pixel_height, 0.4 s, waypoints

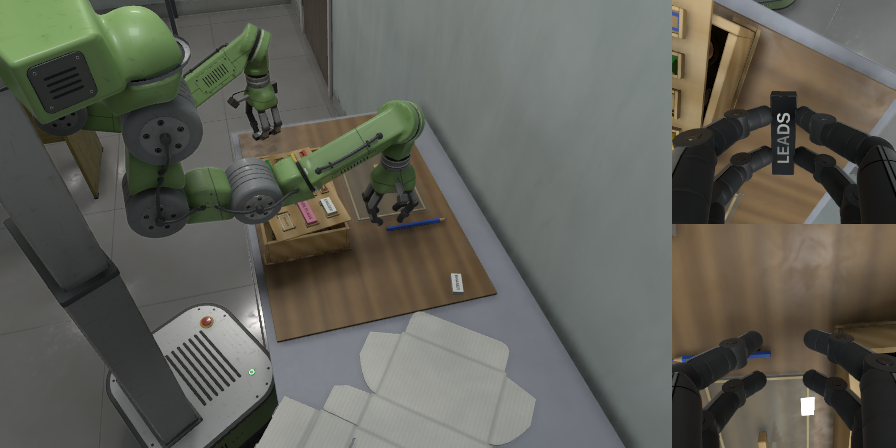R 118 829 777, -1 100 0, -98 -1 -19, 31, tips 18 -24 147, 18 23 147, -18 23 146, -18 -23 146. L -195 847 1106, 0 100 0, -59 0 80, 14, tips 19 14 146, 18 -16 146, -18 -15 146, -18 15 146. Base. Camera 964, 0 74 67, 100 0 0

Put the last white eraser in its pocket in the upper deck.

R427236123500516499501t500500500i500500500m500500500r500501500 L270139119499427500486t500490496i500516494m500515494r500485494 B500500500
